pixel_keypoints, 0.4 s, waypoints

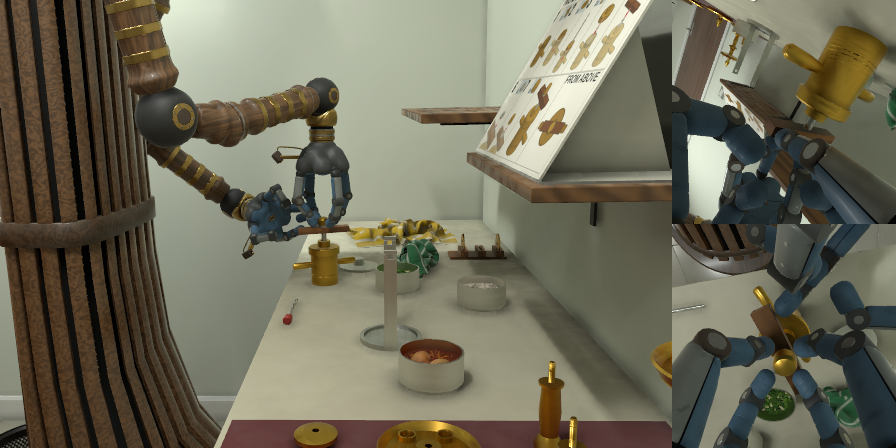R -29 -13 1470, 2 98 20, 85 -12 52, 35, tips 0 -28 179, 27 0 179, 0 27 179, -27 0 179. L -89 10 1493, 65 23 -72, 19 87 45, 15, tips 0 0 179, 34 0 132, 0 -34 132, -34 0 132. Camera 1209, -2 -98 -19

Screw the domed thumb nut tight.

R486414500482491505492489495t500516495i479500492m500479493r521500492 L433488500464516501461493499i500500500m500500500r500500500
